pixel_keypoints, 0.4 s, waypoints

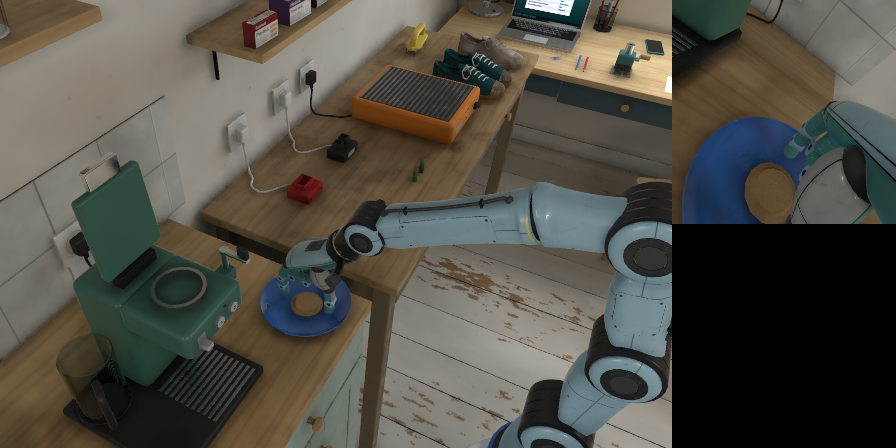R -61 150 1185, -2 75 66, -88 -33 35, 57, tips 18 4 148, 18 107 149, 7 52 88, -12 48 79, -26 47 69. Camera 930, 2 -75 -66

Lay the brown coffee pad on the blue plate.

R469526479485599481455581480t500500500i500501500m500500499r500500500l501500502
